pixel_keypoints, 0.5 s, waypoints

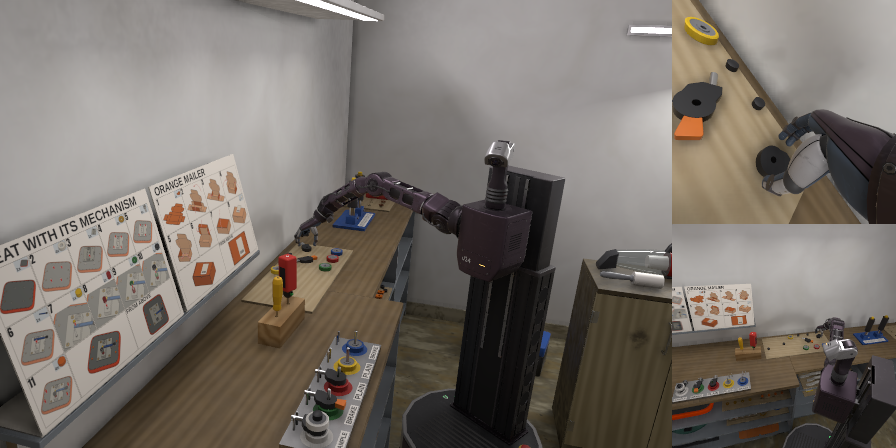R -122 81 2189, -4 95 32, -100 -2 -7, 51, tips 12 8 104, 20 71 105, 5 71 106, -8 34 55, -18 33 50. Base. Camera 817, 4 -95 -32

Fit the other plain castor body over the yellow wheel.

R471493503477533502464532503t500508500i500490500m500490500r500500500l500500500 B500500500
